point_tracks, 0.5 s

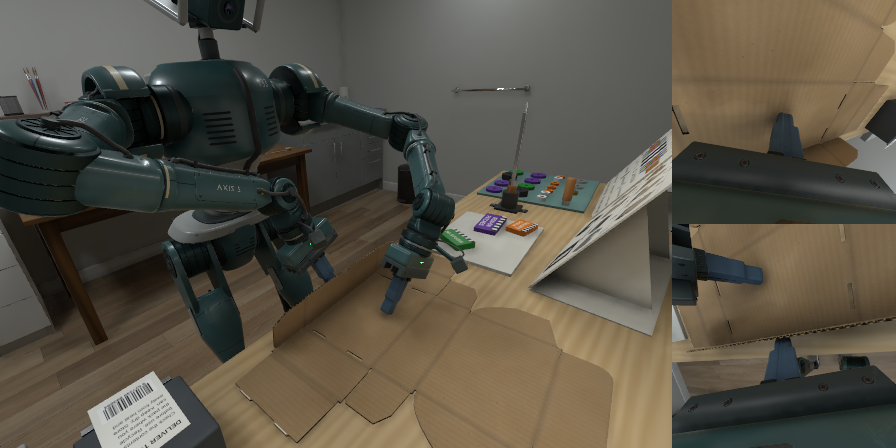R -10 114 648, 46 78 42, -61 62 -49, 0. L 102 161 623, -39 92 11, -62 -16 -77, 0. Base. Camera 1224, -5 -91 -41
0: (300.2, 234.1, 0.597)
1: (333.2, 276.1, 0.653)
2: (327.1, 283.1, 0.643)
10: (412.8, 249.7, 0.610)
11: (384.8, 305.8, 0.615)
12: (389.8, 305.5, 0.631)
base: (0.000, 0.000, 0.000)

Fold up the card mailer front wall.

0: (321.7, 255.6, 0.572)
1: (348.1, 294.7, 0.641)
2: (342.1, 302.2, 0.631)
10: (411.9, 252.5, 0.613)
11: (383.7, 307.9, 0.621)
12: (388.8, 307.3, 0.636)
